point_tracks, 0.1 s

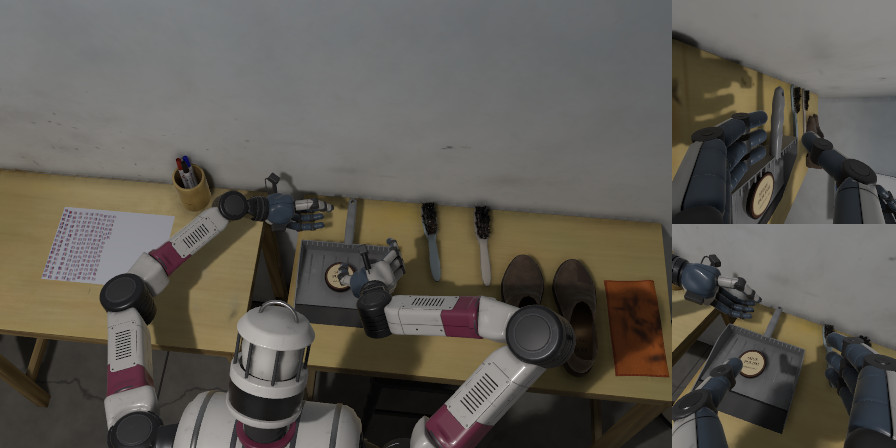R 73 79 1695, -3 -40 92, 94 -32 -11, 96, tips 0 -58 145, 23 56 146, 0 56 146, -23 56 147. L -35 -29 1888, 91 4 42, 41 -33 -85, 40, tips 0 30 145, 23 -27 146, 0 -28 147, -23 -28 147. Camera 2479, -3 -49 -87
0: (372.4, 285.1, 1.586)
1: (343.4, 267.4, 1.702)
2: (393.4, 250.8, 1.689)
3: (0.000, -0.058, 0.145)
4: (0.023, 0.056, 0.146)
5: (0.000, 0.056, 0.146)
6: (-0.023, 0.056, 0.147)
10: (274.5, 208.8, 1.838)
11: (325.5, 206.9, 1.863)
12: (315.9, 215.4, 1.913)
13: (0.000, 0.030, 0.145)
14: (0.023, -0.027, 0.146)
15: (0.000, -0.028, 0.147)
16: (-0.023, -0.028, 0.147)

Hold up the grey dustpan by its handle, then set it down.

0: (372.8, 285.2, 1.586)
1: (343.8, 267.5, 1.703)
2: (393.8, 251.0, 1.690)
3: (0.000, -0.057, 0.145)
10: (265.3, 203.9, 1.802)
11: (316.6, 205.4, 1.837)
12: (305.1, 213.3, 1.885)
13: (0.000, 0.029, 0.145)
14: (0.023, -0.028, 0.147)
16: (-0.023, -0.028, 0.146)
